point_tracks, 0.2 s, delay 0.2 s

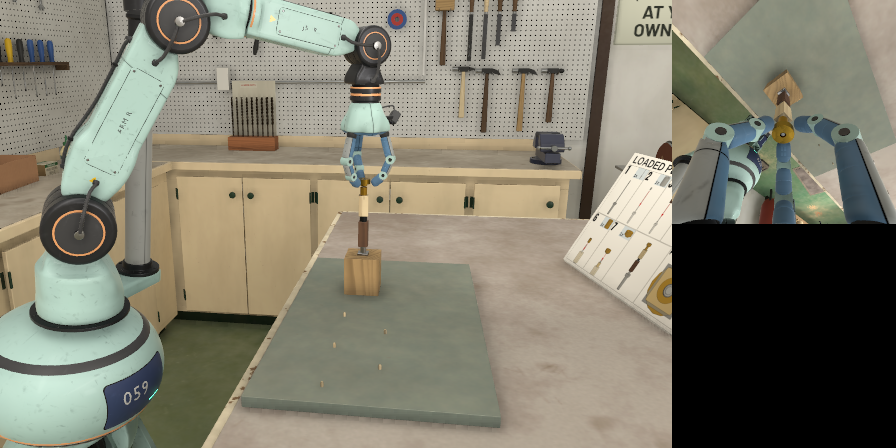R 56 -89 1168, 0 96 26, 28 25 -93, 27, tips 0 -22 146, 18 11 146, -19 11 146. Base. Camera 1397, 0 -96 -27
0: (364.2, 116.4, 1.136)
1: (359.6, 175.6, 1.190)
2: (367.3, 180.0, 1.146)
3: (0.000, -0.022, 0.146)
4: (0.018, 0.011, 0.146)
5: (-0.019, 0.011, 0.146)
base: (0.000, 0.000, 0.000)

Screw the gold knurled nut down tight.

0: (364.1, 116.3, 1.136)
1: (351.8, 176.7, 1.178)
2: (375.0, 178.8, 1.157)
3: (0.000, -0.023, 0.147)
4: (0.019, 0.011, 0.146)
5: (-0.020, 0.012, 0.147)
